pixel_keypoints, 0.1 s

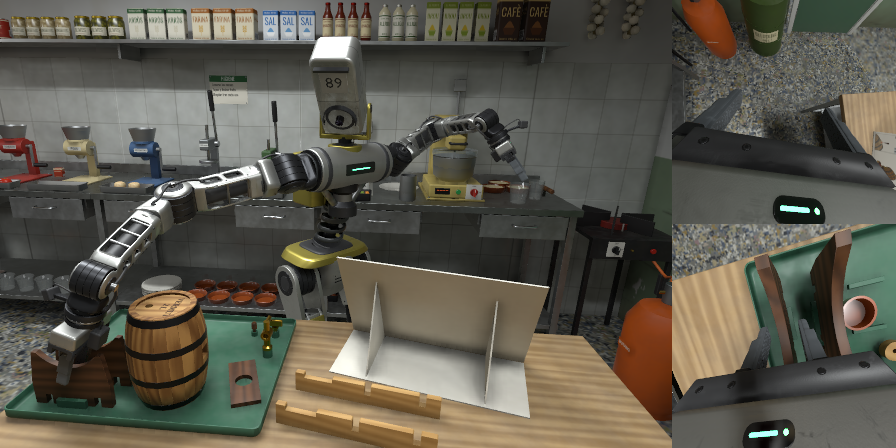R -513 283 828, -37 88 30, 9 -29 95, 40. L 602 -161 1373, 57 82 2, -35 27 -90, 110. Base. Camera 1403, 2 -96 -29

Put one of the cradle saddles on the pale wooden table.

R248644502226732501247704501 L663378500 B500500500
